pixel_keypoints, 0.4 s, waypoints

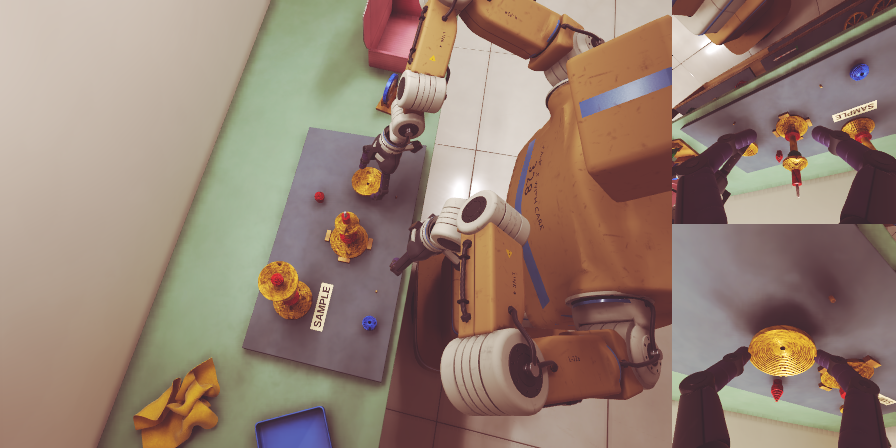R 82 -106 1086, -26 45 85, 29 88 -38, 71, tips 0 -46 146, 0 41 147. L 144 47 898, -17 19 97, -61 75 -25, 60, tips 0 39 138, 0 -38 138. Base. Camera 1853, -8 -38 -92

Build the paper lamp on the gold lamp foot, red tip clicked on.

R542371356515406366532446368t500510500i500486499 L592519500559553501580513499t500500500i500499500 B500500500
